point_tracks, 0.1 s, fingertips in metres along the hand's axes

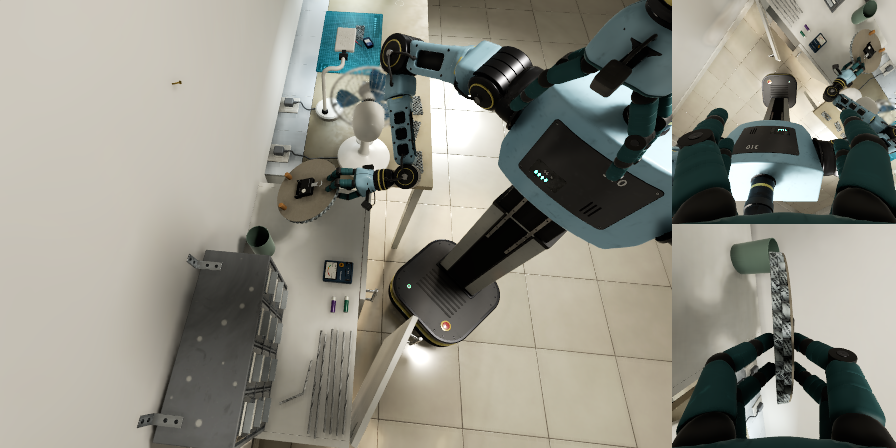R -12 -113 976, -92 6 38, -37 -43 -83, 10, tips 19 -16 130, 19 11 131, -19 11 131, -19 -15 130. L 281 -115 389, 1 42 91, -64 -70 33, 112, tips 19 66 131, 19 -66 131, -19 -66 131, -19 66 131. Camera 1856, -1 -42 -91
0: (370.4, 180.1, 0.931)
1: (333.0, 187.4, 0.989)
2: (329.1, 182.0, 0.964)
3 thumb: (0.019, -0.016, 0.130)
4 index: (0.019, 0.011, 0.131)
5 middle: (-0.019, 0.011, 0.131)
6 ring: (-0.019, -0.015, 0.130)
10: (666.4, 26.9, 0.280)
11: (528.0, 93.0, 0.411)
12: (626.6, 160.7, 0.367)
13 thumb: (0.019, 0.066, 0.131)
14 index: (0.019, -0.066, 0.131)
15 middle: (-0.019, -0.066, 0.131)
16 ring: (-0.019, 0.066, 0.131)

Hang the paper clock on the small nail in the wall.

0: (348.0, 163.2, 0.858)
1: (311.3, 174.4, 0.923)
2: (307.3, 170.6, 0.908)
3 thumb: (0.019, -0.004, 0.126)
4 index: (0.019, -0.007, 0.122)
5 middle: (-0.019, -0.007, 0.121)
6 ring: (-0.019, 0.003, 0.122)
10: (667.8, 27.0, 0.280)
11: (528.7, 93.0, 0.410)
12: (627.4, 160.9, 0.367)
